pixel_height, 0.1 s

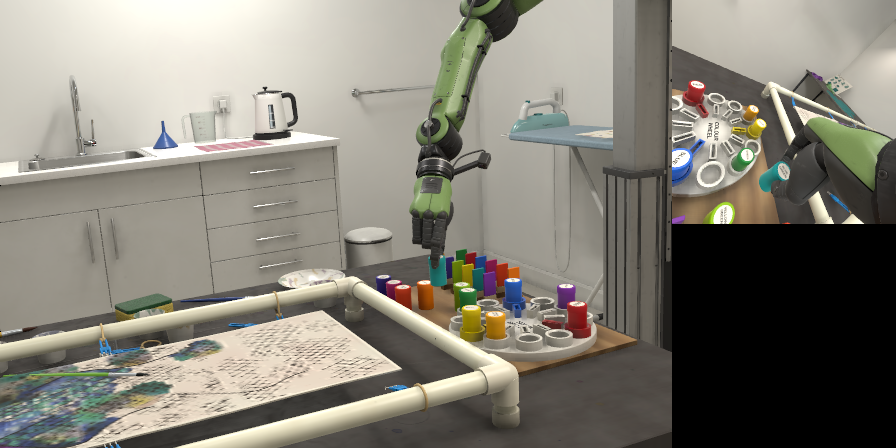R 145 331 1236, -8 100 -5, -27 -7 -96, 12, tips 15 27 124, 16 66 125, 7 43 67, -10 41 60. Base. Camera 450, -2 21 98, 100 7 0

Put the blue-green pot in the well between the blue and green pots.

R460254122500482498488t501513497i501488496m500500497r500501497 B500500500
